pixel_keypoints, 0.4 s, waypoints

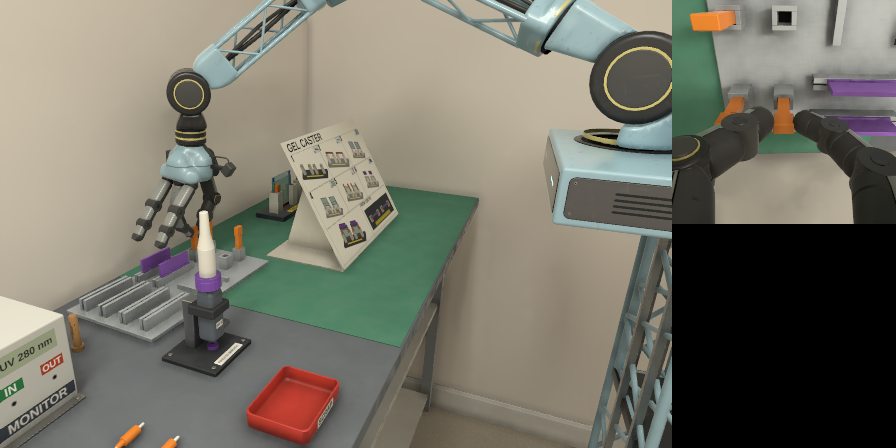R -300 1 1064, -6 93 37, -46 30 -83, 15, tips 0 -20 176, 30 124 157, 0 18 178, -30 124 158. Base. Camera 468, 3 -94 -34

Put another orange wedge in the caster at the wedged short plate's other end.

R358411497363491491355495502t500508497i500487510m500488495r500488510 B500500500
